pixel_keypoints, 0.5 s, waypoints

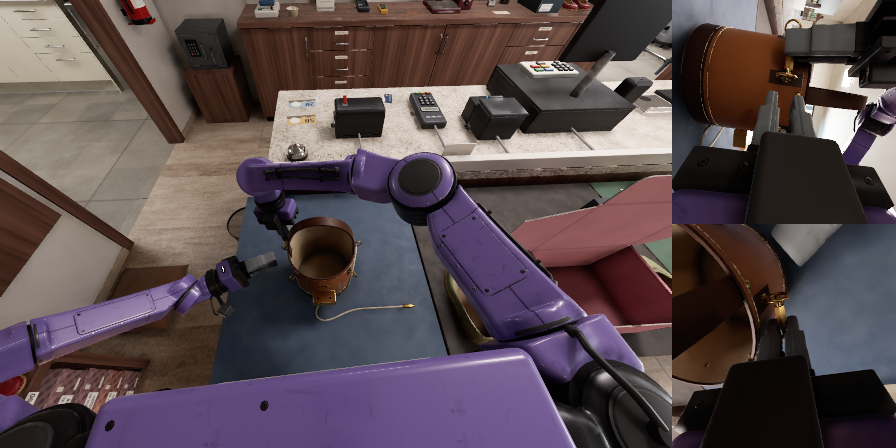R -134 32 660, 16 65 75, -97 -3 23, 8. L -173 96 621, 89 -35 30, 7 -55 -83, 15. Base. Head -6 56. Camera 1530, 0 -56 -83

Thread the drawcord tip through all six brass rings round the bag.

R430481484452525482445525482 L401571518445539518447548517 E500499
